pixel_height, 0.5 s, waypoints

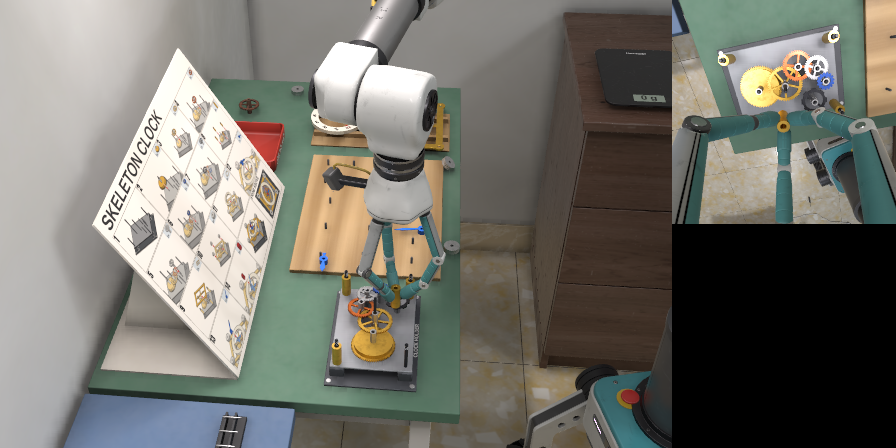R 64 838 854, 1 100 1, 74 -1 68, 8, tips 0 -11 199, 8 5 199, -9 5 199. Base. Camera 946, -1 65 76, 100 2 0

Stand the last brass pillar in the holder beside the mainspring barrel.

R406326102499500501492t500508497i489492495m510494496 B500500500
